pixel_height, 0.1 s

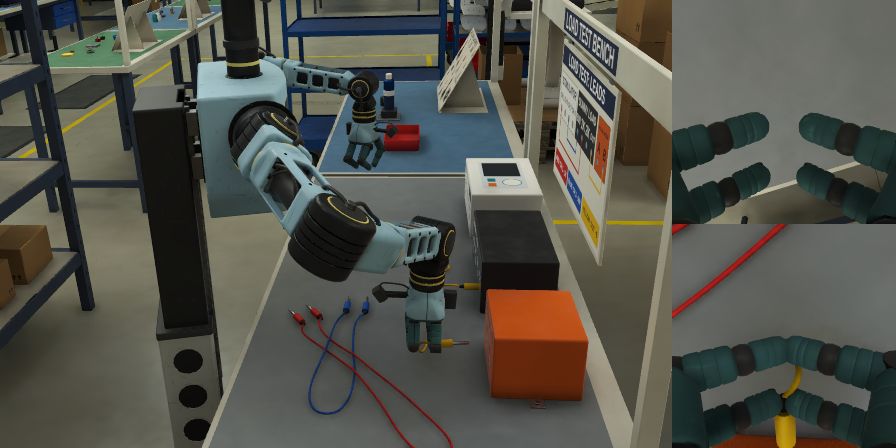R 123 735 1117, -7 100 0, 3 0 100, 0, tips 19 -4 110, 19 6 110, -19 8 107, -19 -9 107. L 52 635 1811, 0 100 0, -50 0 -87, 16, tips 19 16 109, 19 -16 109, -19 -16 109, -19 16 109. Base. Camera 776, -2 40 92, 100 4 0

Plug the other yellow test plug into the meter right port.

R420354036500513500500t500507494i500489491m500493496r500507496 L364169140t500499499i500501500m500500500r500500500 B500500500
